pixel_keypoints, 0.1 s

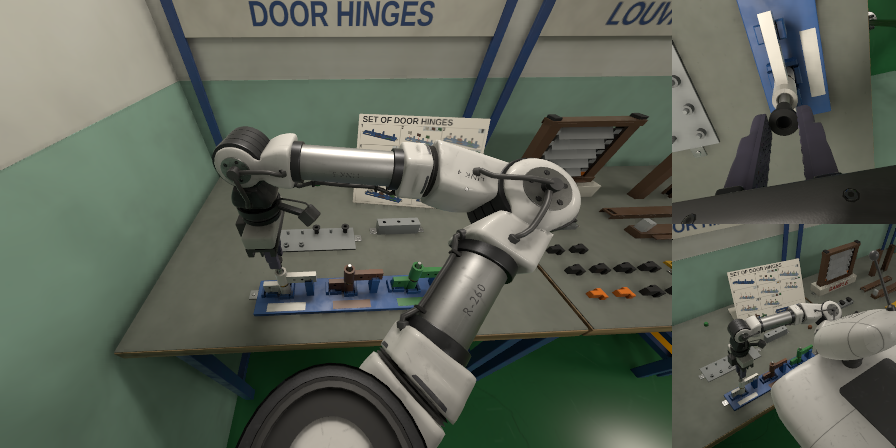R -124 69 462, 0 71 70, 4 70 -71, 22. Base. Camera 520, 0 -72 -69

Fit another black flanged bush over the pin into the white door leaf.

R427489513441541506439562516 B500500500
